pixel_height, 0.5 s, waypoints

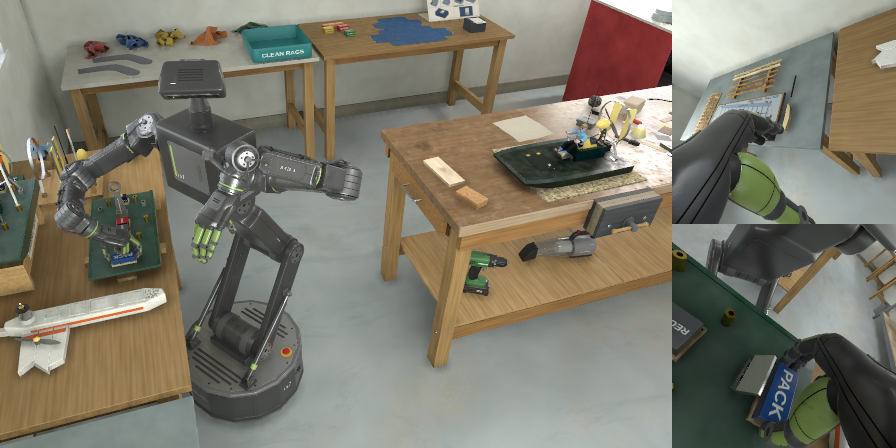R -678 1166 1296, 0 100 0, 95 0 32, 65, tips 15 8 124, 24 87 126, 6 87 125, -10 43 56, -22 42 51. L -284 844 989, 0 100 0, 59 0 80, 96, tips 15 12 123, 21 -106 124, 4 -106 125, -13 -107 122, -28 -104 102. Base. Camera 1231, 1 62 78, 100 -1 0

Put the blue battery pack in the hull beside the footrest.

R122254064500500500517t500491500i500507500m500507500r500498504l501498505 L214241387 B500500500
